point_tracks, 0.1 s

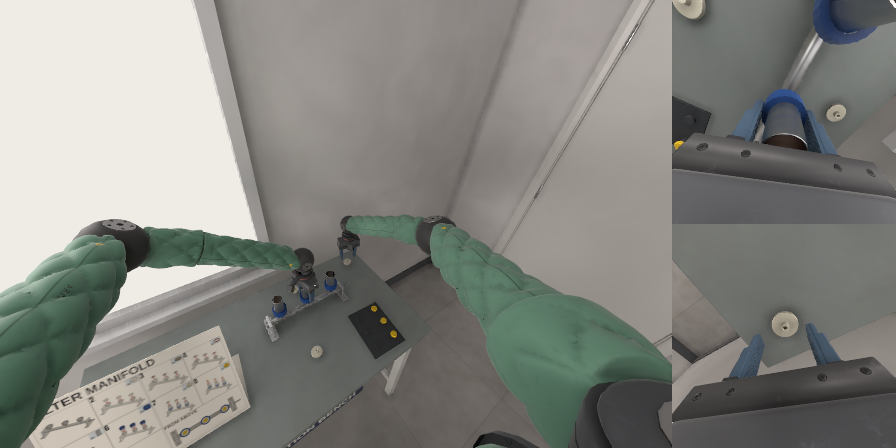R 64 171 1213, 0 81 59, -96 16 -21, 60. L -125 300 948, 0 81 59, -73 -40 55, 55. Base. Camera 1709, 0 -81 -59
0: (347.5, 237.4, 1.142)
1: (353.7, 253.2, 1.221)
2: (339.8, 255.9, 1.204)
10: (303.2, 274.7, 0.878)
11: (299.7, 288.8, 0.969)
12: (311.4, 299.1, 0.927)
base: (0.000, 0.000, 0.000)

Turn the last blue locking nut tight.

0: (347.5, 237.4, 1.142)
1: (353.7, 253.1, 1.221)
2: (339.7, 255.9, 1.204)
10: (303.0, 274.6, 0.877)
11: (298.9, 287.8, 0.972)
12: (312.0, 300.0, 0.922)
